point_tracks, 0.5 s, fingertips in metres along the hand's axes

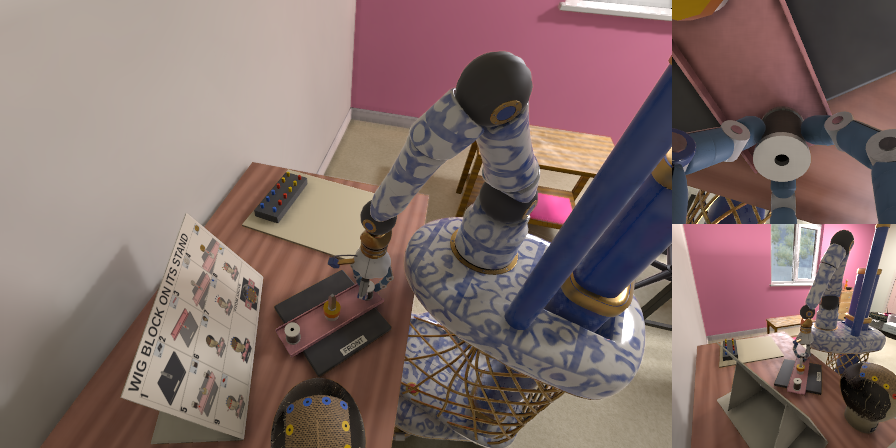R 80 162 927, -3 70 71, 37 -65 66, 28, tips 0 -23 146, 19 11 145, -19 11 145. Base. Camera 823, 2 -70 -71
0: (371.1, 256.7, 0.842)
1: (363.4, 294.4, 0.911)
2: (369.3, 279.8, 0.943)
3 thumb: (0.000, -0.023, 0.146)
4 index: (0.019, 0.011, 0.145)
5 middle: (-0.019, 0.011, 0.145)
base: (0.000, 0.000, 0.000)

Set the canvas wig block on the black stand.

0: (371.1, 256.7, 0.842)
1: (362.2, 297.5, 0.904)
2: (370.4, 277.0, 0.949)
3 thumb: (0.000, -0.032, 0.146)
4 index: (0.028, 0.016, 0.147)
5 middle: (-0.028, 0.016, 0.146)
